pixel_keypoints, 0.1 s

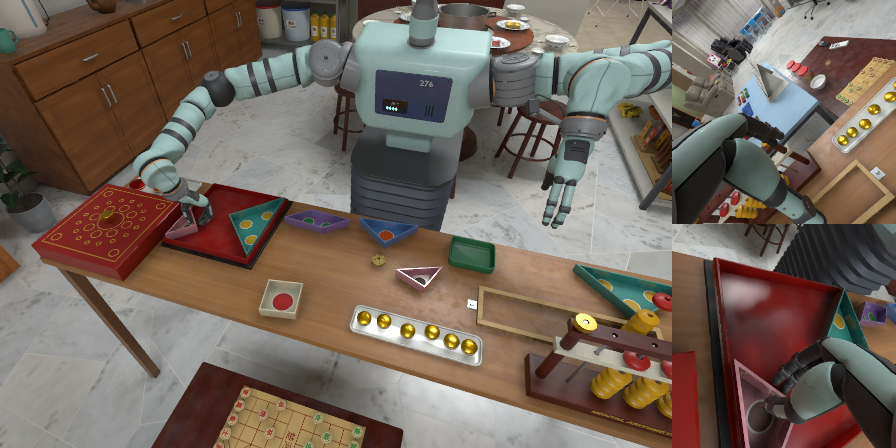R -391 -11 1017, -28 73 62, 90 -2 43, 13, tips 12 26 104, 18 52 106, 4 51 105. L 374 -38 644, 1 72 70, 31 -67 68, 81, tips 13 10 103, 18 -89 104, 3 -90 105. Base. Camera 727, -1 -72 -70

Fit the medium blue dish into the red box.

R361438495351490494367489497t500499500i500500500m500501500 L740378500 B500500500
